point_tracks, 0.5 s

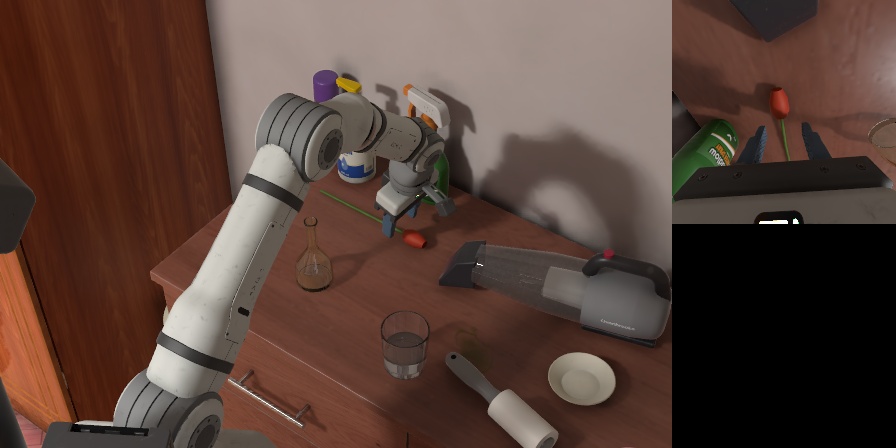R 113 -7 1978, -7 54 84, -69 58 -43, 50. Camera 2227, -4 -73 -69
0: (407.7, 180.6, 1.877)
1: (412.0, 207.9, 1.993)
2: (385.8, 230.8, 1.963)

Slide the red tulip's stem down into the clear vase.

0: (403.4, 189.8, 1.911)
1: (401.1, 222.1, 2.019)
2: (389.1, 232.7, 2.005)
